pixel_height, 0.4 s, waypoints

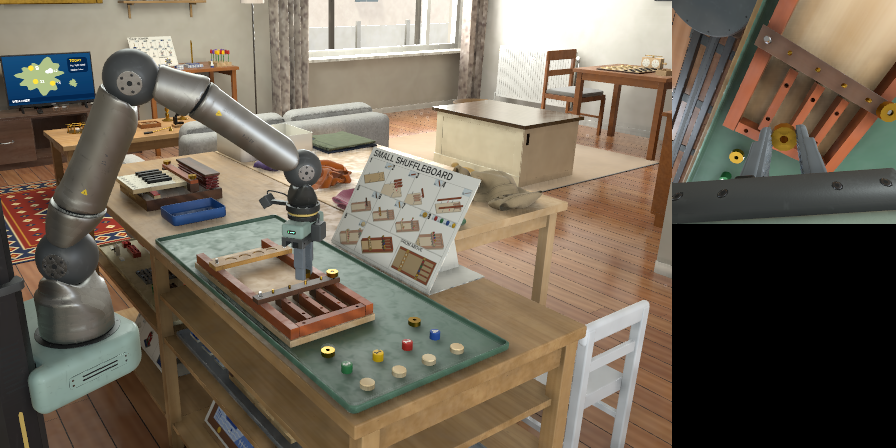R -66 561 1268, 0 100 0, 37 0 93, 25. Base. Camera 693, 0 34 94, 100 0 0

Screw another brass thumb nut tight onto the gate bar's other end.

R281268132501445500476 B500500500
